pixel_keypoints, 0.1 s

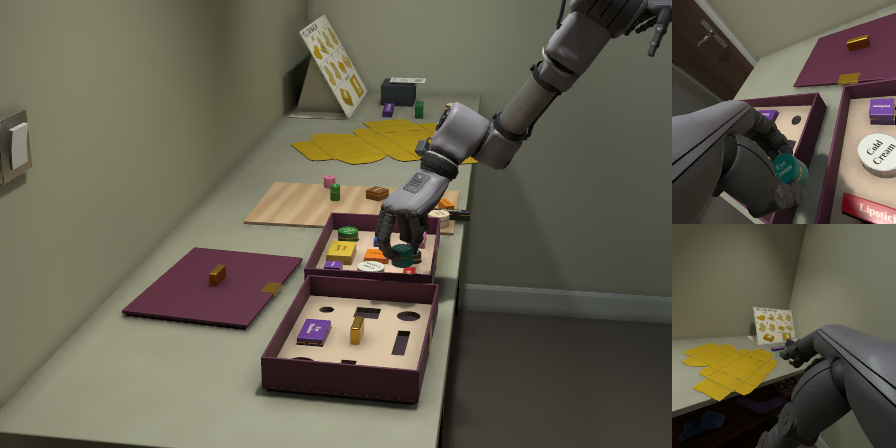R 709 -436 2260, -56 75 34, -42 -61 67, 96, tips 15 -12 123, 26 105 124, 5 106 125, -16 106 122, -40 102 103. L 111 43 1601, 0 94 33, 81 -19 55, 30, tips 15 -25 124, 23 -70 125, 5 -70 125, -12 -43 55, -28 -41 50. Base. Camera 676, 0 -94 -33

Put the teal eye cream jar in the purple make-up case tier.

R831161500 L571452470576553469562561471t501490498i500505499m500505499r500500500l500500500 B500500500
